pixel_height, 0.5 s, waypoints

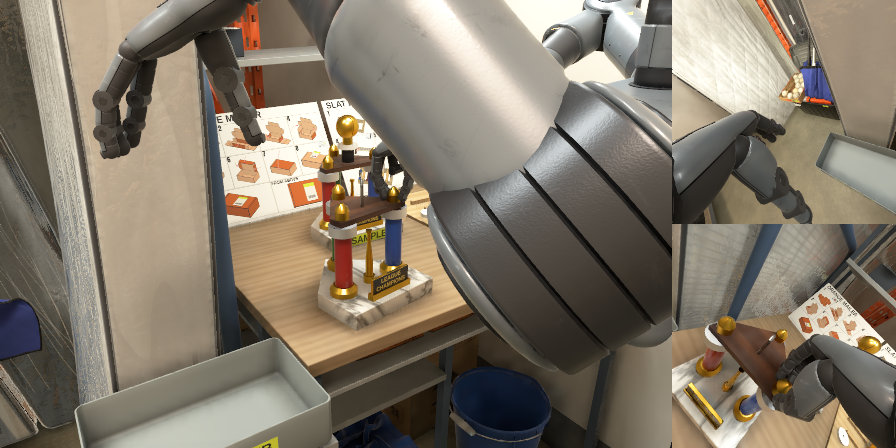R 98 314 915, 0 100 1, -81 -1 58, 17, tips 14 29 123, 25 63 125, 6 64 124, -14 42 56. L -139 102 476, 1 100 1, 100 -1 1, 96, tips 17 13 122, 29 -106 123, 6 -107 125, -18 -107 121. Base. Camera 509, -1 38 93, 100 3 0

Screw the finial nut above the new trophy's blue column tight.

R393191196500504499484t508530488i499484494m500487494r500500500 L189133408500500500500 B500500500
